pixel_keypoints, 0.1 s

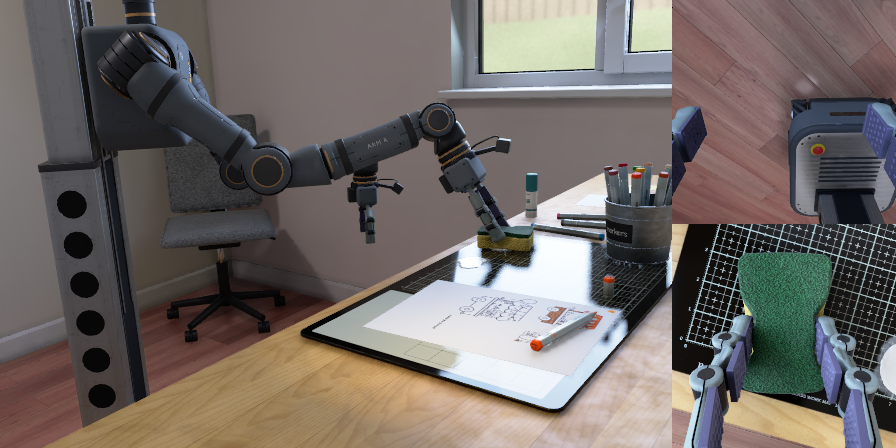R 303 7 1201, 51 86 0, -42 25 -87, 44. L 84 36 1719, 6 97 24, 9 24 -97, 106. Camera 1109, -6 -97 -24

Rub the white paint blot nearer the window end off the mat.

R627426501663503499657515503 L528453500
